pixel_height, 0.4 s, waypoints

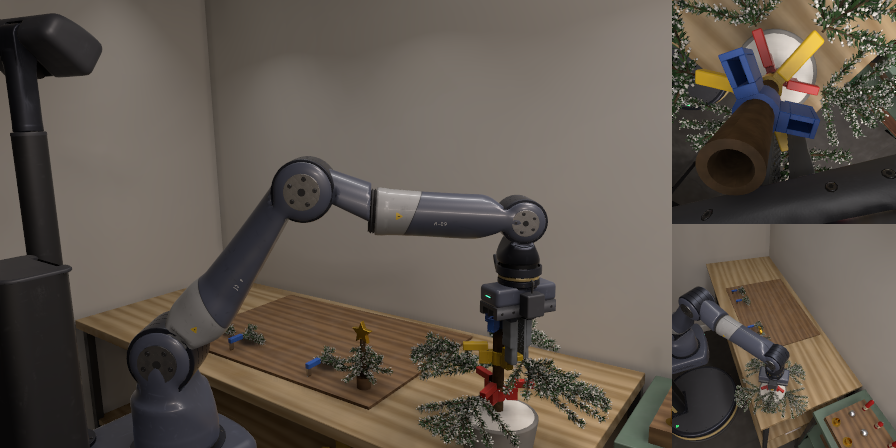R 279 386 876, 0 100 0, 94 0 34, 11. Base. Camera 590, -1 18 98, 100 4 0

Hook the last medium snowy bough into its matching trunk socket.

R516354203501500501519 B500500500
